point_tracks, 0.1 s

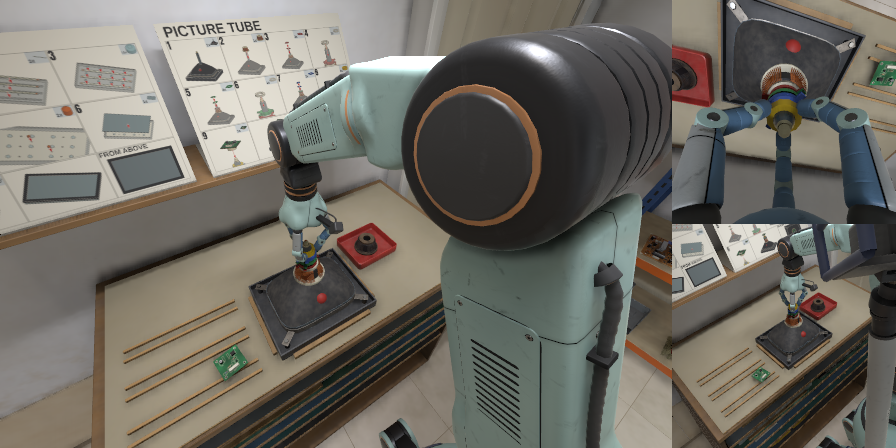R -65 52 613, 0 75 67, -96 19 -22, 31, tips 0 -23 146, 20 12 146, -21 12 146. Base. Camera 662, 0 -74 -67
0: (301.6, 203.9, 0.533)
1: (316.9, 244.1, 0.619)
2: (294.5, 248.9, 0.607)
3: (0.000, -0.023, 0.146)
4: (0.020, 0.012, 0.146)
5: (-0.021, 0.012, 0.146)
base: (0.000, 0.000, 0.000)

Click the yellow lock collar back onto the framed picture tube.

0: (301.7, 202.5, 0.531)
1: (314.0, 243.6, 0.615)
2: (297.4, 247.2, 0.607)
3: (0.000, -0.019, 0.145)
4: (0.015, 0.008, 0.144)
5: (-0.016, 0.009, 0.144)
